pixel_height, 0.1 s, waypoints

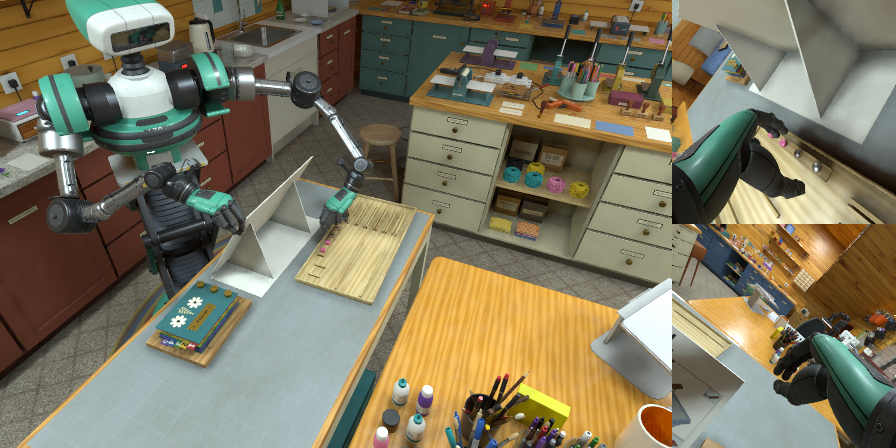R -245 688 861, 39 91 -13, 88 -41 -25, 4, tips 15 37 124, 23 56 126, 6 56 126, -10 40 66, -21 39 60. L 7 909 1178, 1 100 1, 80 -1 60, 74, tips 15 -1 125, 24 -89 126, 6 -92 126, -10 -40 66, -21 -39 59. Base. Camera 977, 1 61 79, 100 -1 0

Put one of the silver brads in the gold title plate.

R236228289501500500501t500500500i500499500m500499500r500500500l500499499 L334222069500501499473t500486500i500514500m500516500r500500499l500500500 B500500500
